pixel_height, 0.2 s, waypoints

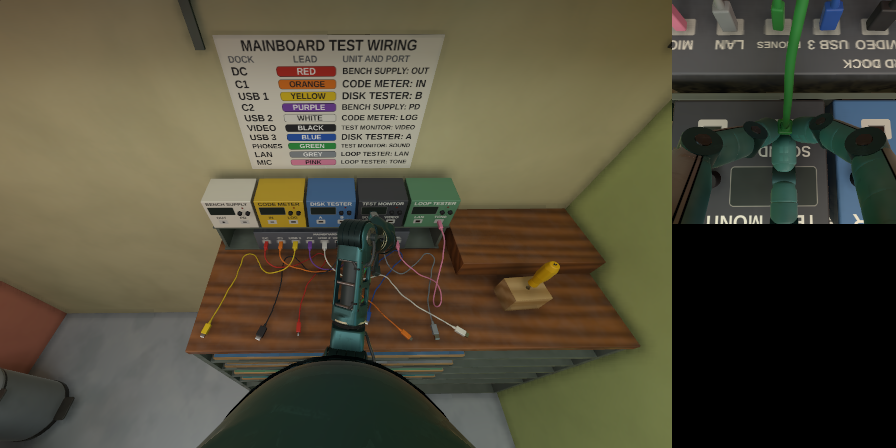R 101 602 497, -1 60 80, -87 -40 29, 4, tips 0 -12 152, 12 7 152, -4 2 148. Base. Head 0 50. Camera 763, 0 77 64, 100 0 0

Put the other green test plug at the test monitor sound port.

R369223163499500500513t500524485i472483478m521488483 B500500500 E499496
